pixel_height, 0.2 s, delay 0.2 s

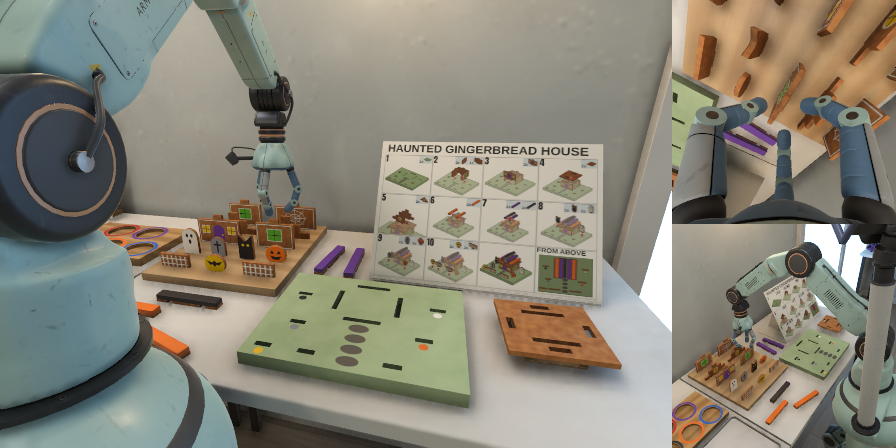R -150 254 815, -3 99 -10, 26 10 96, 43, tips 0 -30 146, 25 15 146, -25 15 146. Base. Camera 373, -1 34 94, 100 2 0

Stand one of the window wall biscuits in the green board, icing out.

R274219088500500500471t500517500i487492500m513492500
